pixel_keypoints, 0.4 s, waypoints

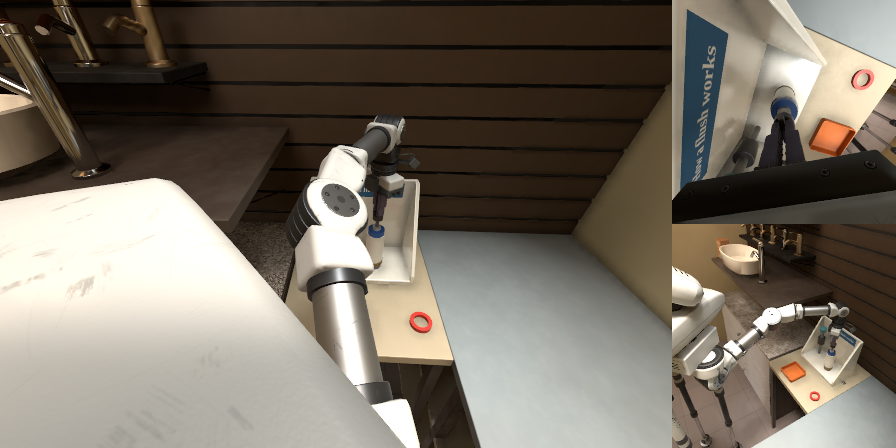R 120 -38 754, -1 80 60, 51 52 -69, 6. Base. Head 50 36. Camera 1494, 0 -81 -59

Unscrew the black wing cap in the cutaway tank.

R546420498534470517548487481 B500500500
